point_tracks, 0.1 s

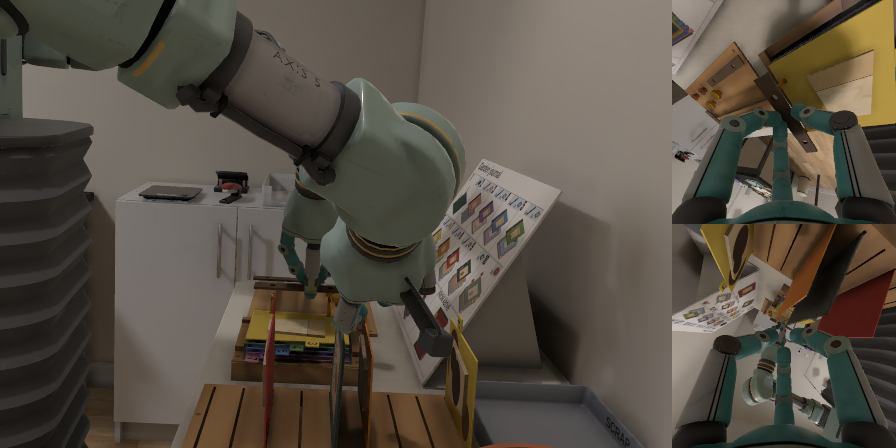R 30 68 693, -4 43 90, -100 -6 -2, 17, tips 0 -16 146, 14 8 147, -14 8 147. L -35 81 1017, -8 84 53, -1 53 -85, 11, tips 0 18 146, 6 -9 143, -6 -9 143. Base. Camera 1168, 6 -98 -18
0: (379.4, 243.2, 0.585)
1: (386.0, 295.0, 0.694)
2: (347.8, 292.9, 0.693)
3: (0.000, -0.016, 0.146)
4: (0.014, 0.008, 0.147)
5: (-0.014, 0.008, 0.147)
10: (315.5, 207.2, 0.953)
11: (309.7, 287.2, 1.004)
12: (310.5, 274.1, 1.030)
13: (0.000, 0.018, 0.146)
14: (0.006, -0.009, 0.143)
15: (-0.006, -0.009, 0.143)
base: (0.000, 0.000, 0.000)

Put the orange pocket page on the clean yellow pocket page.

0: (384.0, 259.5, 0.585)
1: (389.9, 310.4, 0.693)
2: (351.1, 309.0, 0.692)
5: (-0.015, 0.008, 0.147)
10: (315.5, 207.1, 0.953)
11: (309.8, 284.9, 1.008)
12: (310.3, 276.3, 1.025)
13: (0.000, 0.007, 0.141)
14: (0.000, 0.000, 0.138)
15: (-0.001, 0.000, 0.139)
